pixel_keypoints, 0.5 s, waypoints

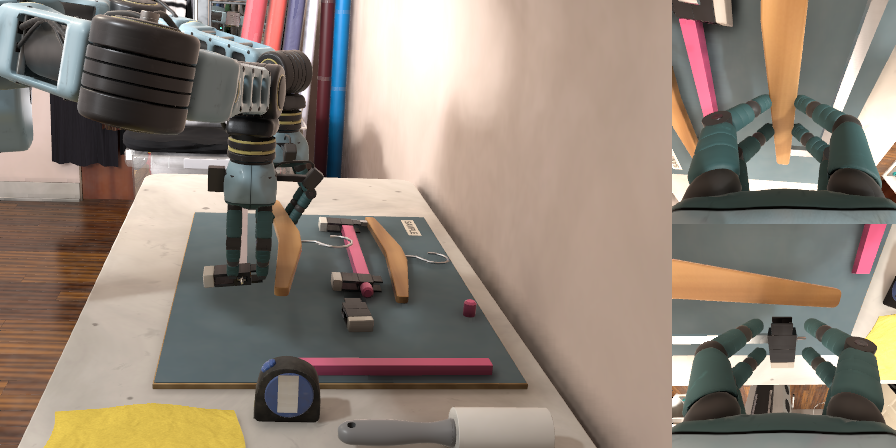R -115 47 1065, -7 95 30, 11 31 -95, 41, tips 19 -29 131, 19 29 131, -19 29 131, -19 -29 131. L -90 -18 1306, -5 96 28, -98 1 -21, 21, tips 19 17 130, 19 -19 131, -19 -17 131, -19 16 131. Base. Camera 491, 5 -95 -31

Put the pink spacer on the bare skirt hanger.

R502423456492549459497575457t500499500i500500500r500500500 L445369500435480501451480499t500473487i500541473m500540473r500461474 B500500500
